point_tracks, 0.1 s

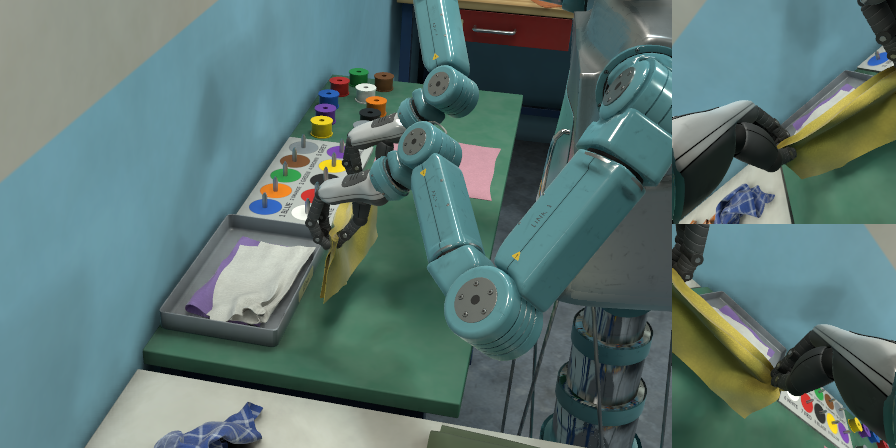R 41 -67 1635, -19 83 52, -95 -28 11, 0, tips 14 37 124, 21 43 123, 4 48 125. L -3 24 1475, -18 82 55, 95 28 -10, 0, tips 17 -41 122, 21 -55 125, 5 -55 124. Base. Camera 917, 2 -87 -49
0: (374.3, 119.2, 1.573)
1: (365.2, 184.7, 1.634)
2: (353.7, 181.4, 1.636)
3: (0.014, 0.037, 0.124)
4: (0.021, 0.043, 0.123)
5: (0.004, 0.048, 0.125)
10: (348.2, 171.2, 1.409)
11: (339.5, 240.5, 1.474)
12: (326.8, 236.8, 1.476)
13: (0.017, -0.041, 0.122)
14: (0.021, -0.055, 0.125)
15: (0.005, -0.055, 0.124)
base: (0.000, 0.000, 0.000)

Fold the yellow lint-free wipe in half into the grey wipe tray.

0: (374.3, 119.1, 1.573)
1: (365.2, 184.7, 1.634)
2: (353.7, 181.3, 1.636)
3: (0.017, 0.059, 0.116)
4: (0.020, 0.033, 0.118)
5: (0.005, 0.040, 0.121)
10: (348.3, 171.2, 1.409)
11: (339.5, 240.5, 1.474)
12: (326.8, 236.8, 1.476)
13: (0.017, -0.055, 0.117)
14: (0.020, -0.044, 0.120)
15: (0.004, -0.050, 0.122)
